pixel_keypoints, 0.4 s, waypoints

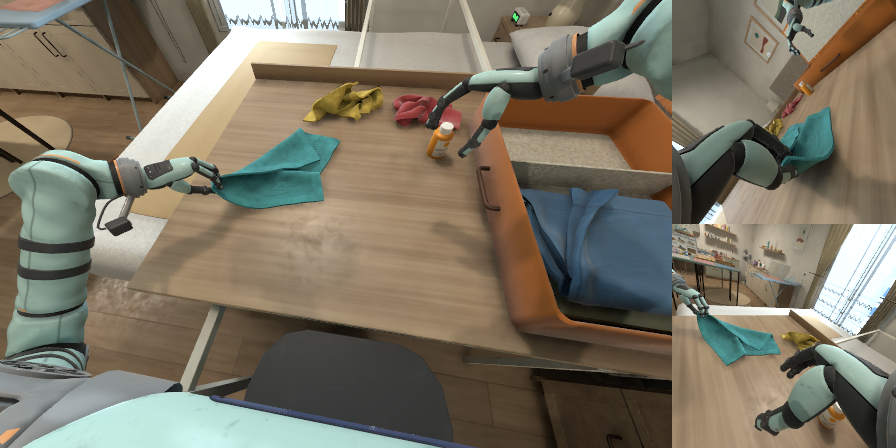R 175 -138 348, -39 63 68, -44 -77 46, 60, tips 12 3 105, 18 76 106, 3 76 105. L -252 -76 467, 36 24 90, -72 69 11, 1, tips 12 -33 104, 17 -47 105, 4 -46 104. Base. Head 9 49. Camera 426, -3 -51 -86

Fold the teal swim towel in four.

R614268566576408585555364572t500503500i500498500m500498500 L315401500376448499380440500t502485494i500510496m500504498 B500500501
